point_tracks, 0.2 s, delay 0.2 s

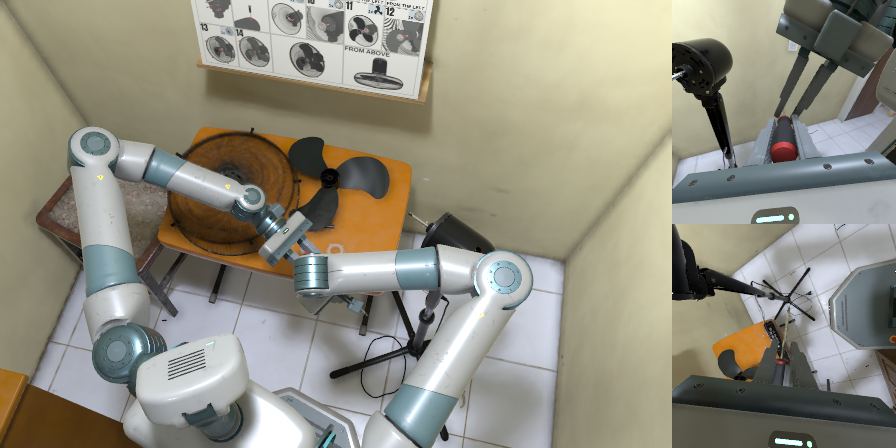R 16 155 1380, 23 23 95, -69 72 -1, 22. L -11 129 1391, 73 68 2, -56 61 -55, 30. Base. Camera 2259, -3 -44 -90
0: (329.4, 284.5, 1.267)
1: (348.3, 285.0, 1.381)
2: (335.4, 298.5, 1.380)
10: (291.6, 243.7, 1.389)
11: (324.0, 287.2, 1.377)
12: (336.4, 272.6, 1.405)
base: (0.000, 0.000, 0.000)

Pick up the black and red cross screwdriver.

0: (333.6, 273.8, 1.214)
1: (361.7, 274.1, 1.324)
2: (332.1, 292.9, 1.330)
10: (291.4, 243.7, 1.389)
11: (327.6, 282.8, 1.385)
12: (332.6, 276.8, 1.396)
